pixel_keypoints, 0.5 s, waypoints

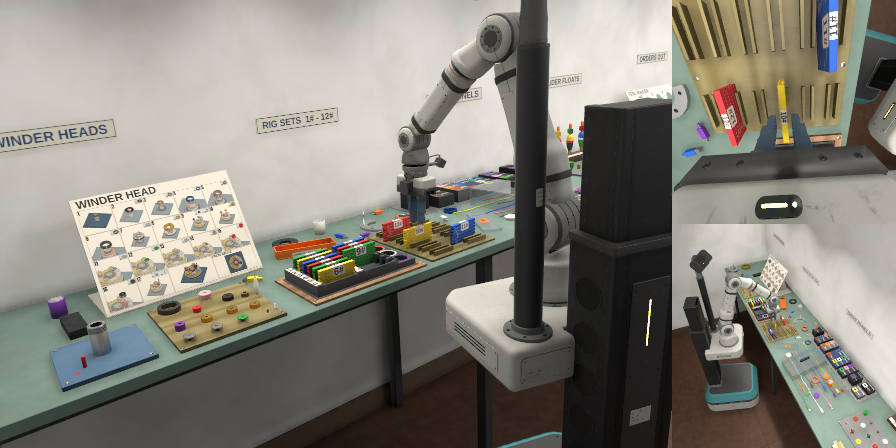R 226 -16 1497, 8 96 28, 56 19 -81, 21. Base. Camera 509, -8 -95 -28

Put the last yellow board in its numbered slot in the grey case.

R578442506575502506585507506
